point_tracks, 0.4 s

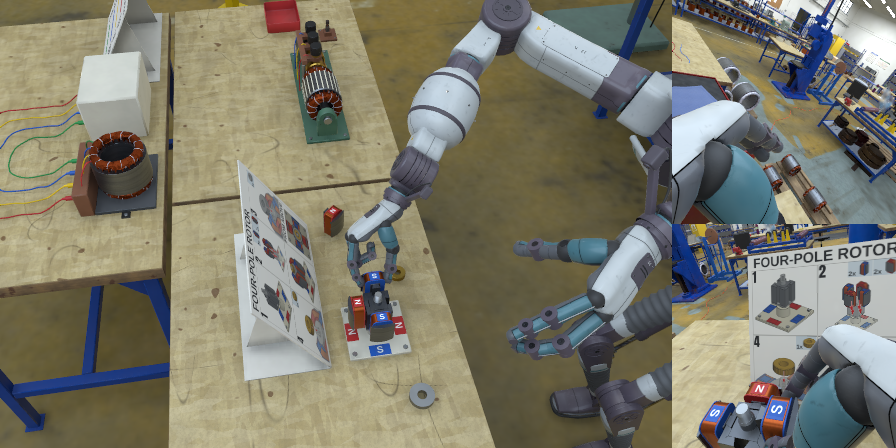R 81 116 1378, 10 98 18, -99 12 -9, 22, tips 22 28 153, 23 86 155, 9 56 79. L 249 89 832, -83 19 52, 21 -77 61, 119, tips 21 14 152, 30 -130 154, 6 -130 154. Base. Camera 1267, 0 -65 -76
0: (367.0, 222.4, 1.357)
1: (381.5, 274.7, 1.380)
2: (362.5, 277.1, 1.376)
3: (0.022, 0.028, 0.153)
4: (0.023, 0.086, 0.155)
5: (0.009, 0.056, 0.079)
10: (619.6, 277.0, 0.770)
11: (524.2, 248.8, 0.875)
12: (521.6, 336.1, 0.790)
13: (0.021, 0.014, 0.152)
14: (0.030, -0.130, 0.154)
15: (0.006, -0.130, 0.154)
base: (0.000, 0.000, 0.000)

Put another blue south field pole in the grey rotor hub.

0: (366.7, 229.2, 1.375)
1: (377.6, 281.2, 1.397)
2: (365.4, 282.7, 1.394)
3: (0.026, 0.052, 0.147)
4: (0.026, 0.061, 0.148)
5: (0.009, 0.056, 0.078)
10: (620.3, 276.6, 0.769)
11: (524.8, 248.4, 0.874)
12: (522.3, 335.6, 0.790)
